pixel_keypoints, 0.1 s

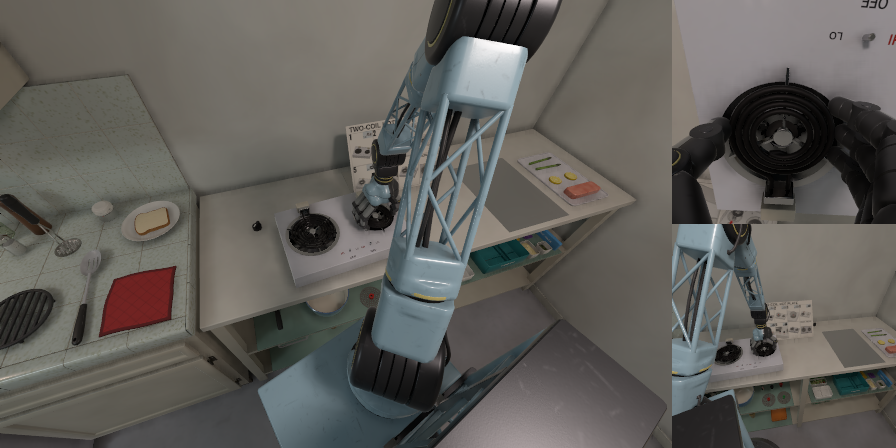R 150 -31 1005, 0 63 78, -93 28 -23, 109, tips 0 -67 176, 30 53 178, 0 65 178, -30 62 178. Camera 842, 0 -65 -76

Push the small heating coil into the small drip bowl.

R545453498554481497526494500t500527499i500490499m500482500r500481500
